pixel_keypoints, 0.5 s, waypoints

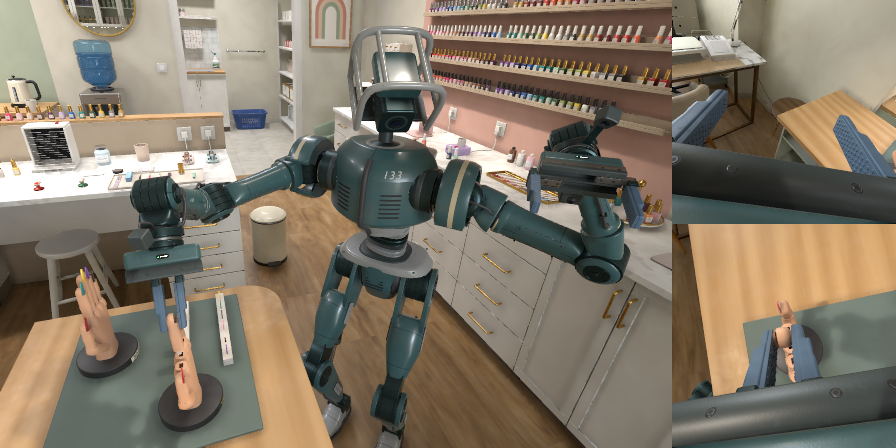R -263 159 607, 16 98 -7, -94 13 -32, 16. L 342 -19 519, -37 61 -71, -93 -18 33, 110. Base. Camera 652, 3 -89 -46

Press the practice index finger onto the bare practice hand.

R330559493345666489332670497 L737413500 B500500500
